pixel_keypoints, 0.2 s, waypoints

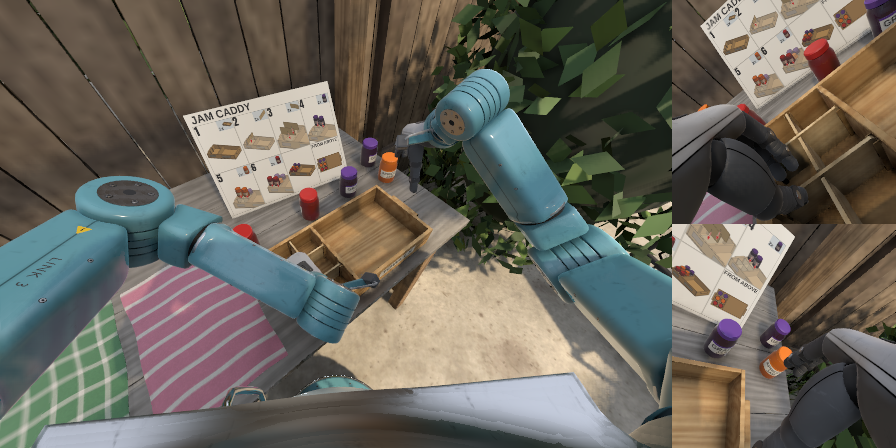R 160 -125 548, 0 60 80, -8 -80 60, 96, tips 15 -12 123, 21 106 124, 4 106 125. L -61 127 541, 1 48 88, 62 68 -39, 18, tips 15 -30 125, 21 -63 126, 4 -63 125. Base. Camera 1395, 0 -60 -80

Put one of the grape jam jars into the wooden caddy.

R584341500 L454538456468580464460562462t500500500i500500500m500500500 B500500500
